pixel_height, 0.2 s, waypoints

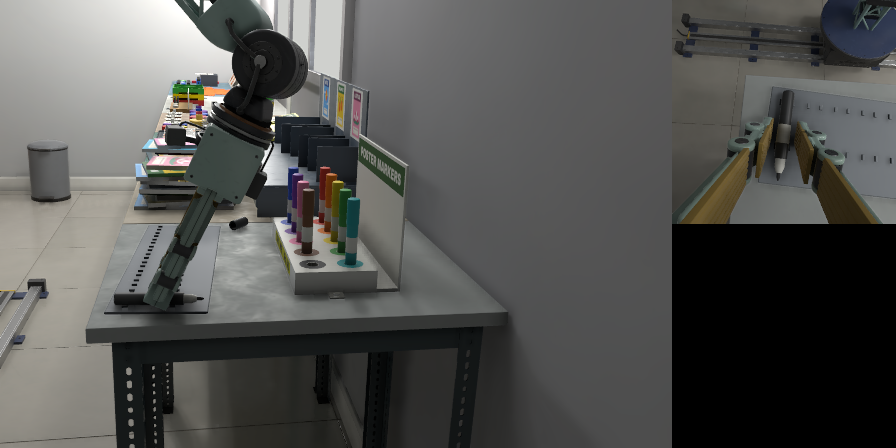R -226 354 902, -42 90 -5, -11 0 99, 32. Base. Camera 388, 1 27 96, 100 -4 0

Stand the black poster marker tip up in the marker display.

R163283034500500499468 B500500500
